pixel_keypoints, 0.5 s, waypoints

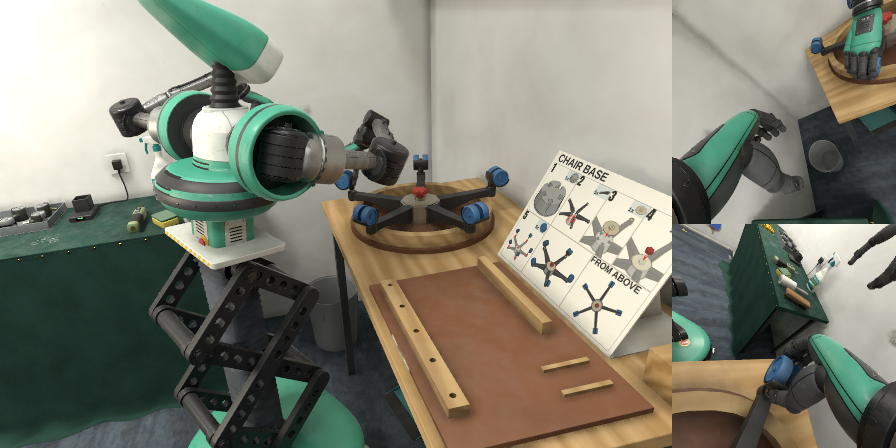R 30 -139 1553, 6 90 43, -91 -13 39, 44, tips 16 18 124, 21 77 125, 4 76 125, -12 77 122, -27 73 110. L -240 -333 1666, 11 90 42, -91 26 -34, 76, tips 15 -2 124, 21 -92 126, 4 -93 125, -13 -93 122, -28 -92 108. Base. Camera 637, -9 -91 -41

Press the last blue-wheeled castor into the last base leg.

R506386505515440506501438503t503543484i499474493m500488498r501492498l500500500 L425304500415361499445352501t500500500i500500500m500500500r500500500l500498500 B500500501
